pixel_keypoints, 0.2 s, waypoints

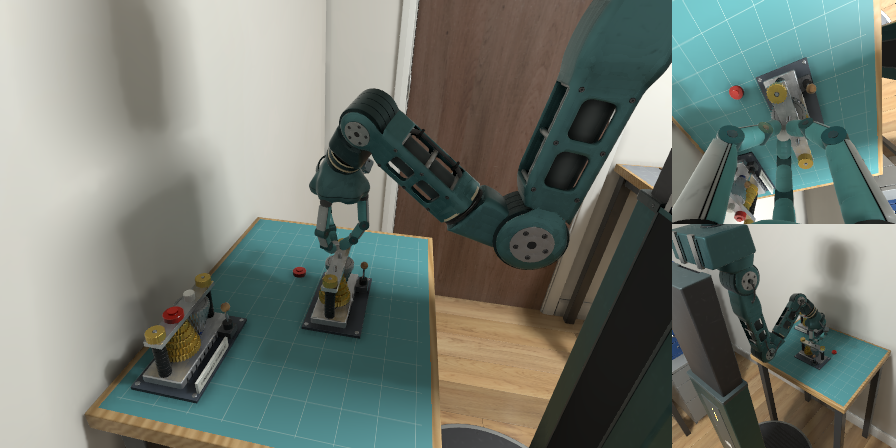R 1 32 669, -5 88 47, 46 44 -77, 10, tips 0 -13 152, 10 6 151, -13 8 152. Base. Camera 461, 3 -88 -47

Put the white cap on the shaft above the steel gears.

R507435504501523498506531510t500508497i490495494m512493494 B500500500
